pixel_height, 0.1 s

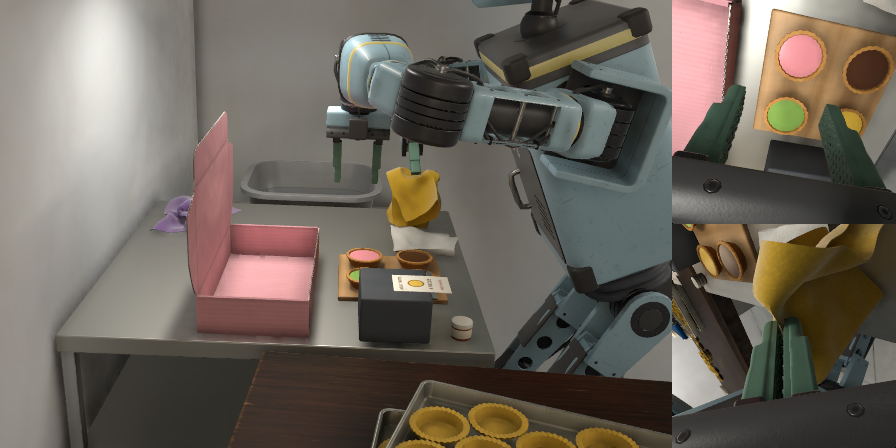R 183 454 1562, 4 66 -75, 8 75 66, 3. L 48 396 1322, -1 100 0, 100 1 -4, 56. Base. Camera 580, 1 35 94, 100 -3 0

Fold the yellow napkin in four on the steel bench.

R414177112498501504497 L355174185
